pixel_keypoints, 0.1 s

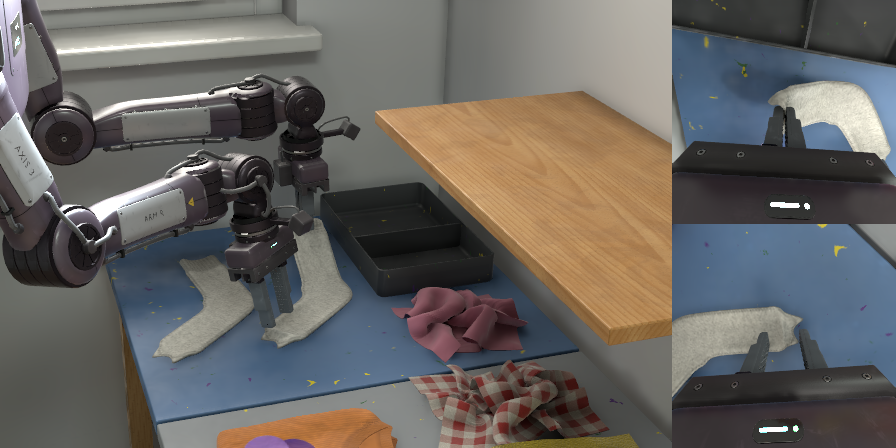R -87 128 1632, 20 92 32, -50 38 -78, 38. L -49 -3 1831, 4 90 44, 38 39 -84, 3. Base. Camera 845, 1 -91 -42

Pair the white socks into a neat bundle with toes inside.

R423529504451628504430654504 L466394500472499501468492499 B500500500
